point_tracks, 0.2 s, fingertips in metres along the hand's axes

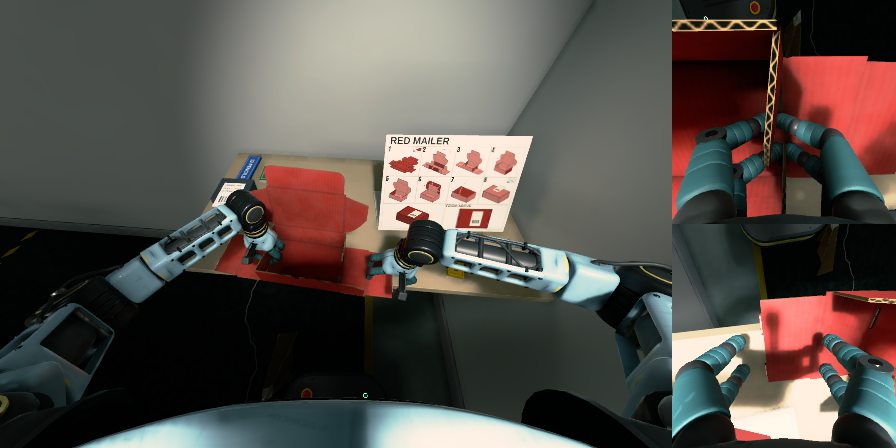R 143 138 624, -12 47 88, -98 -20 -2, 80, tips 18 -48 131, 19 48 131, -19 49 131, -19 -48 131. L -206 99 690, 1 62 79, -99 -13 11, 0, tips 18 -3 125, 19 -16 126, -19 -7 125, -19 8 125. Base. Head 0 52. Camera 617, 0 -62 -79
0: (402.6, 258.3, 0.518)
1: (403.7, 276.0, 0.625)
2: (368.7, 269.0, 0.622)
3 thumb: (0.018, -0.048, 0.131)
4 index: (0.019, 0.048, 0.131)
5 middle: (-0.019, 0.049, 0.131)
6 ring: (-0.019, -0.048, 0.131)
10: (257.3, 232.2, 0.596)
11: (265.1, 254.6, 0.691)
12: (271.2, 255.5, 0.689)
13 thumb: (0.018, -0.003, 0.125)
14 index: (0.019, -0.016, 0.126)
15 middle: (-0.019, -0.007, 0.125)
16 ring: (-0.019, 0.008, 0.125)
base: (0.000, 0.000, 0.000)
head: (0.001, 0.908)

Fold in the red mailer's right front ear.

0: (405.4, 279.4, 0.484)
1: (409.7, 299.1, 0.581)
2: (371.4, 292.2, 0.585)
10: (259.4, 234.9, 0.605)
11: (266.6, 256.6, 0.700)
12: (272.7, 257.6, 0.698)
13 thumb: (0.018, -0.015, 0.118)
14 index: (0.019, -0.010, 0.125)
15 middle: (-0.019, -0.001, 0.123)
16 ring: (-0.019, 0.001, 0.123)
